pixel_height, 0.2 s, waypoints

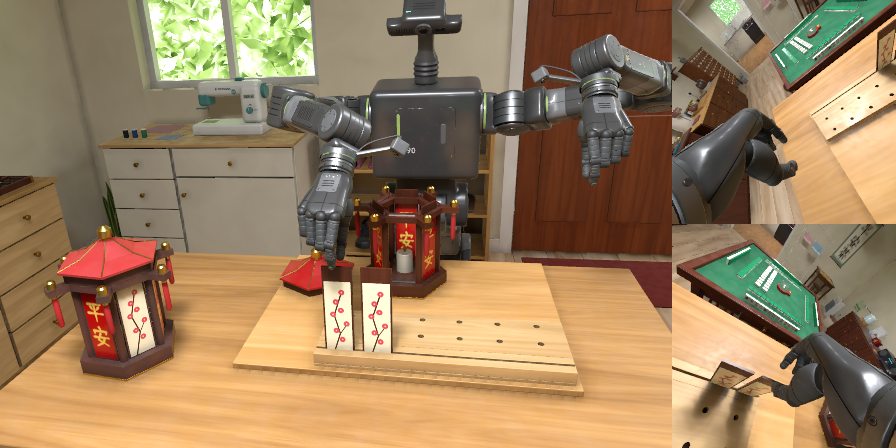R -22 375 800, -3 100 -9, -33 -9 -94, 13, tips 15 27 125, 15 67 125, 6 43 74, -10 40 66, -22 39 59. L 440 298 930, -2 100 -6, 20 6 98, 18, tips 15 -23 124, 15 -70 126, 6 -43 74, -10 -40 66, -22 -39 60. Base. Camera 589, -2 37 93, 100 6 0

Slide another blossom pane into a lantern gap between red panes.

R335265195500500500490t500508500i500493500m500500500l500500500 L589174290500501500499t500500500i500500500m500500500r500500500l500499499 B500500500
